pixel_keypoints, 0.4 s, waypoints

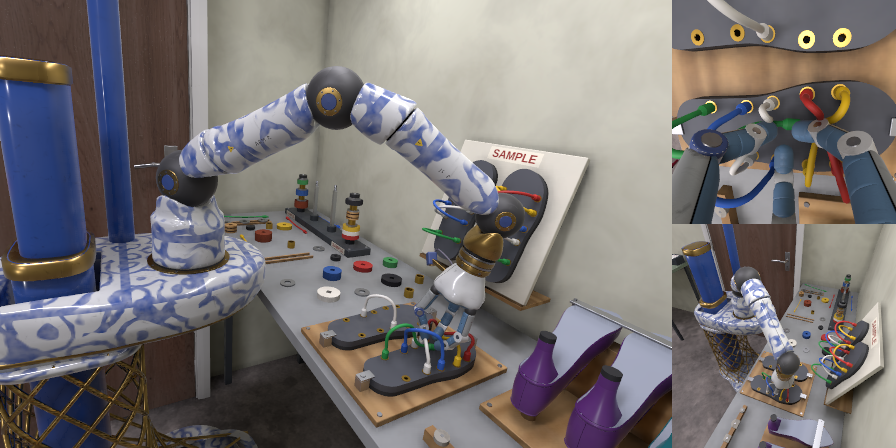R 182 208 689, -34 88 33, 94 34 4, 16, tips 0 -15 146, 14 9 147, -14 8 147. Base. Camera 451, 9 -95 -29

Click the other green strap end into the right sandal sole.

R620588505586664505597670504t500508501i493495500m507496500 B500500500
